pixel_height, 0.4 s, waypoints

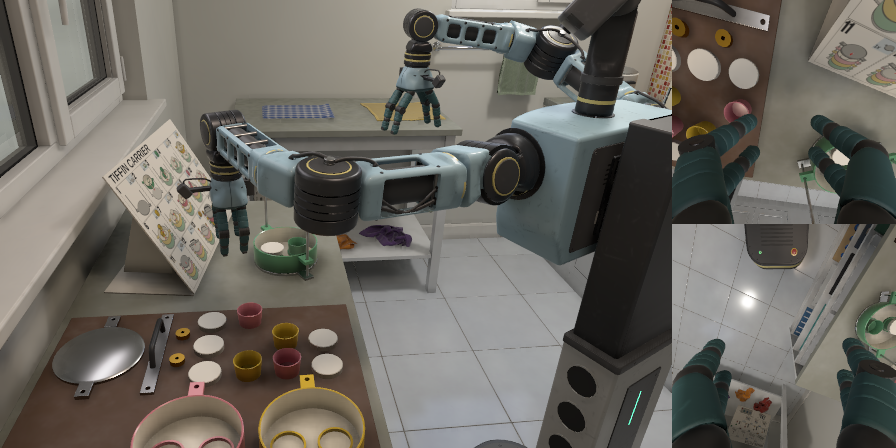R 189 334 1238, 0 100 0, -84 0 -53, 112, tips 19 -66 131, 19 66 131, -19 66 131, -19 -66 131. L -193 488 919, 0 100 1, -32 -1 95, 52, tips 18 34 131, 19 -34 131, -19 -34 131, -19 34 131. Base. Camera 636, 1 44 90, 100 -2 0

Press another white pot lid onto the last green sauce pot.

R410122302 L211290080498514500500i500500500m500500500r500500500 B500500500
